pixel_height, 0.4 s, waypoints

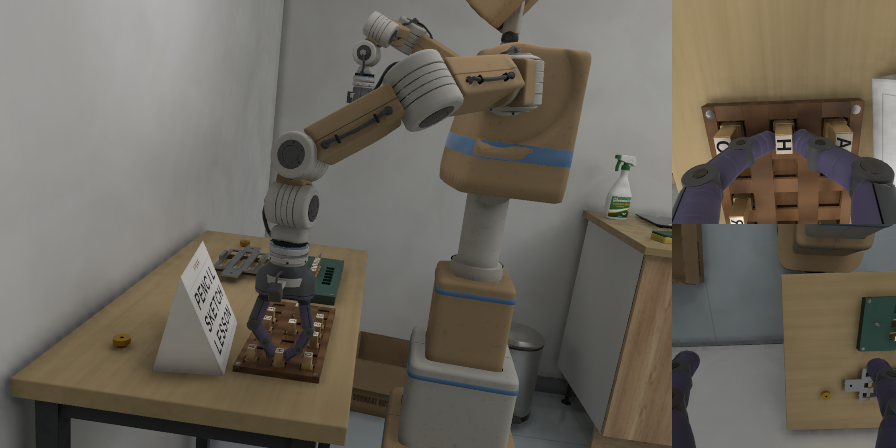R 73 135 1583, 0 100 0, -16 0 -99, 126, tips 0 -74 146, 0 74 147. L -45 408 825, 0 100 0, -100 0 9, 10, tips 0 13 146, 0 -13 146. Base. Camera 443, 2 23 97, 99 -11 0

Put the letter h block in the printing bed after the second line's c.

R356141307500500500500 L281333060500500500490t500498499i500504499 B500500500
